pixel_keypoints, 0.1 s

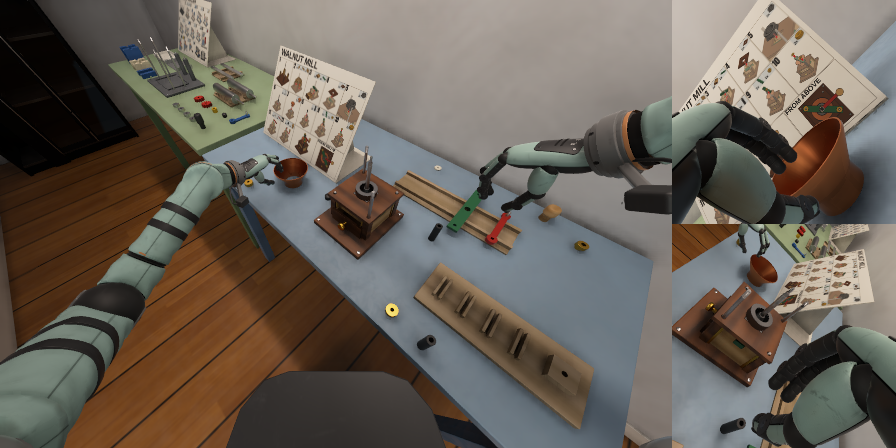R 248 -39 344, 1 59 81, -58 -65 49, 21, tips 13 23 104, 18 57 105, 3 56 105. L -179 -143 661, 32 17 93, -52 85 2, 30, tips 13 -18 104, 18 -61 105, 3 -61 105. Base. Head 0 43. Camera 514, 0 -60 -80

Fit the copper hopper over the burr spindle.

R721351499674474496646448503t500501500m500500500 L416405537438443531447417530t500501500i500499500m500499500 B500500500
